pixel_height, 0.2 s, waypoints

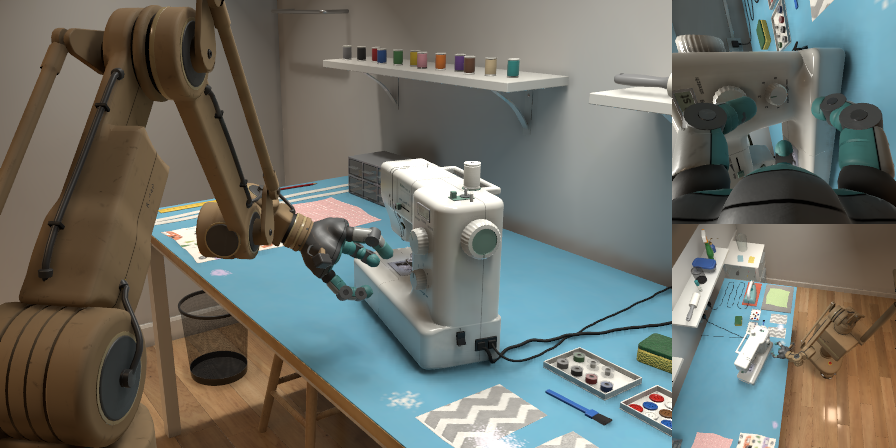R 51 430 1093, 89 46 -1, -41 80 44, 63, tips 0 -42 119, 36 21 119, -36 21 119. Camera 600, -1 31 95, 100 2 0

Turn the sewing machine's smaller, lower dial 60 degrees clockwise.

R393276150500500500491t500505500i497499500m503498500
